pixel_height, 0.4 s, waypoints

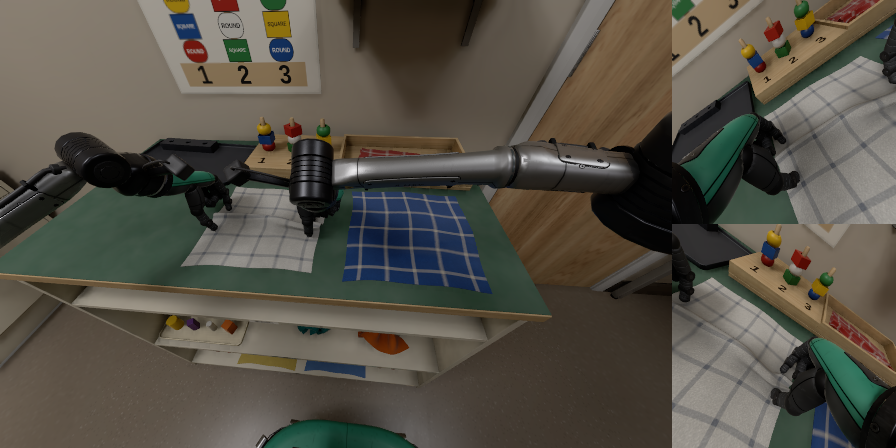R -61 342 325, -13 99 0, 10 1 100, 15, tips 15 25 124, 16 67 124, 6 44 74, -10 40 66, -21 39 60. L -266 341 356, 12 99 -4, -17 -2 -99, 31, tips 15 -15 125, 15 -78 126, 6 -43 74, -10 -40 66, -21 -39 60. Base. Head 6 31. Camera 356, -2 73 69, 100 3 0

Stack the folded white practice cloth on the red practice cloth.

R311224010499500500497t499503500i499499501m500500500r500500500l500500500 L220215010499500500482t500494500i500506500m500500500r500500500l501500500
